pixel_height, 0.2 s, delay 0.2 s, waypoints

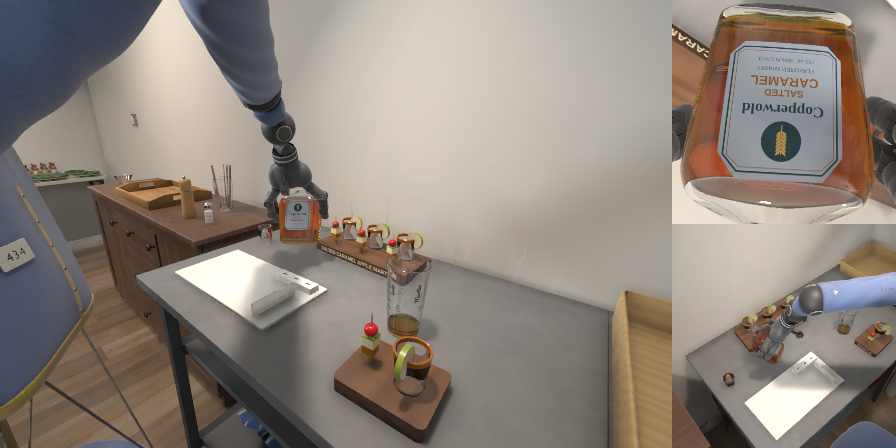R -102 251 841, 10 89 44, -99 5 13, 115, tips 0 -72 177, 15 65 178, -15 67 178. Base. Camera 401, 0 32 95, 100 -1 0

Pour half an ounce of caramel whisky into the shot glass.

R273211139493492504485t500531500i500474500m500475500 B500500500
